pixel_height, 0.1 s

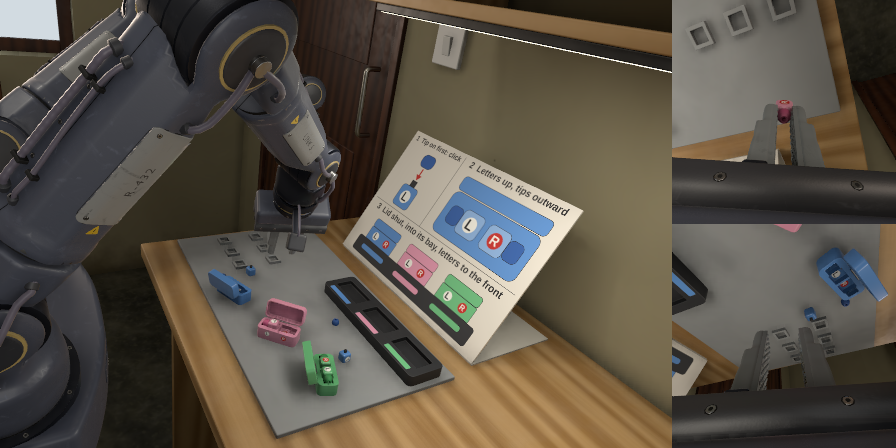R -37 409 749, -12 88 46, -98 -2 -22, 25. L -25 428 1007, 4 99 -12, -9 12 99, 11. Base. Camera 531, 6 43 90, 99 -13 0

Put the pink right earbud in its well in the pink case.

R281234122529498505500 L293202109477451507494 B500500500
